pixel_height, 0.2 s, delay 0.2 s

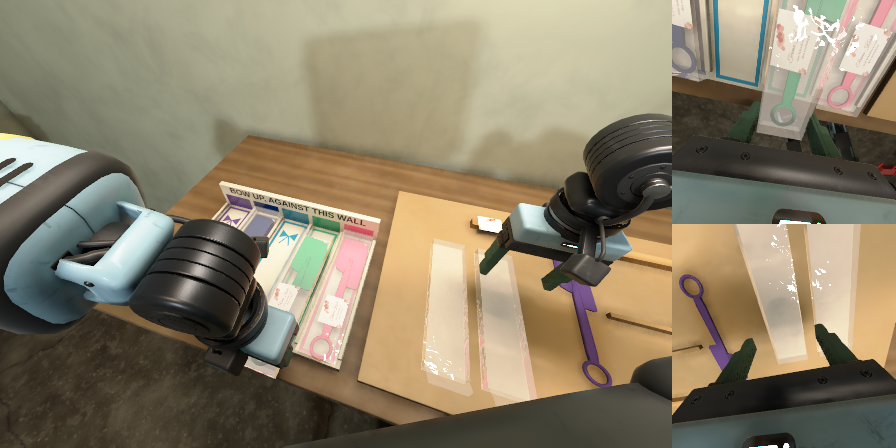R 289 347 197, 0 100 0, -95 0 30, 83. L -104 381 97, -1 100 1, 95 1 -32, 62. Base. Head -8 49. Camera 435, 0 75 66, 100 0 0

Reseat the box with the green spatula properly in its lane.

R517273088 L255339101510499510497 B500500500
